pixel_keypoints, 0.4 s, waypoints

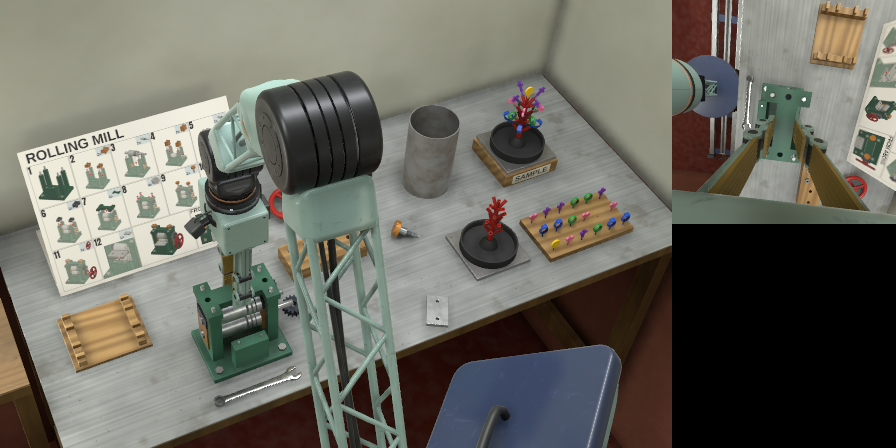R -180 114 1836, -5 67 74, -44 -68 59, 35. Base. Camera 1611, 4 -67 -74

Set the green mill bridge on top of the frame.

R399527500407611498394573502 B500500500
